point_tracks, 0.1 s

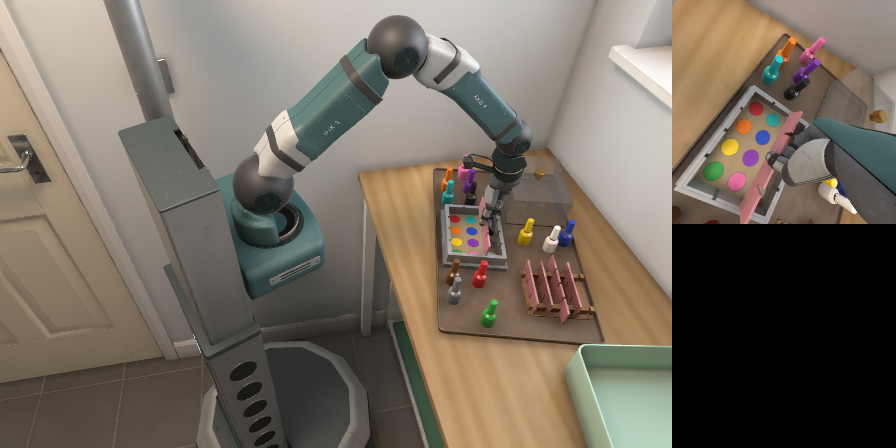R 369 1 1157, -10 97 20, 32 -16 93, 0, tips 36 53 117, 21 47 120, 5 40 64. Base. Camera 908, -2 -70 -71
0: (498.6, 173.3, 1.133)
1: (490.2, 224.3, 1.148)
2: (490.4, 222.9, 1.167)
3: (0.036, 0.053, 0.117)
4: (0.021, 0.047, 0.120)
5: (0.005, 0.040, 0.064)
base: (0.000, 0.000, 0.000)

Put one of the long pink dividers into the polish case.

0: (499.0, 173.8, 1.133)
1: (490.5, 224.8, 1.147)
2: (490.7, 223.4, 1.166)
3: (0.025, 0.055, 0.117)
4: (0.021, 0.046, 0.120)
